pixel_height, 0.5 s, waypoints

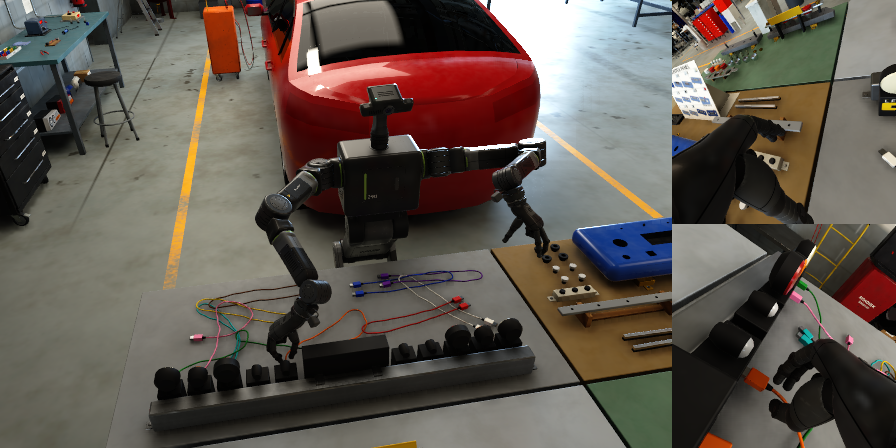R -186 1140 1048, 2 99 -14, -99 -1 -16, 17, tips 15 30 124, 24 62 126, 6 63 125, -10 40 66, -22 39 60. L 562 975 1331, -9 99 -10, -75 0 66, 96, tips 15 12 123, 24 -105 124, 6 -106 125, -10 -40 66, -21 -39 60. Base. Camera 1191, -2 55 84, 100 3 0

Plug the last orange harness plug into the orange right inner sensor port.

R285356051500500500484t500507500i500490500m500491500r500500499l500500500 L522245215t500500500i500500500r500500500l500500500 B500500500
